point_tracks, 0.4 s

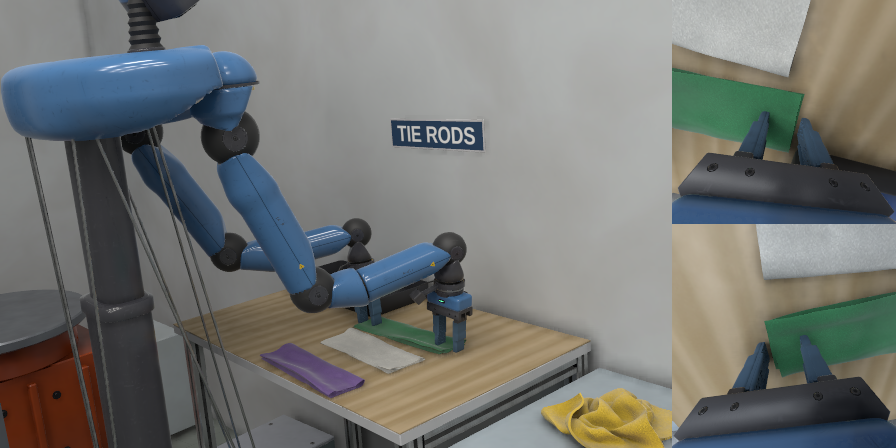R 258 269 1780, 4 96 28, -65 -19 74, 45. L 85 241 1984, 15 98 15, -63 -2 77, 41. Base. Camera 1544, -9 -97 -22
0: (448.4, 291.9, 1.746)
1: (459.2, 345.5, 1.756)
2: (437.8, 337.0, 1.804)
10: (361.5, 272.1, 1.966)
11: (360.6, 316.4, 2.008)
12: (376.6, 319.2, 1.960)
base: (0.000, 0.000, 0.000)

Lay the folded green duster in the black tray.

0: (448.4, 293.3, 1.748)
1: (458.5, 346.5, 1.759)
2: (438.5, 338.5, 1.803)
10: (361.9, 273.3, 1.966)
11: (361.1, 317.6, 2.007)
12: (376.6, 320.3, 1.961)
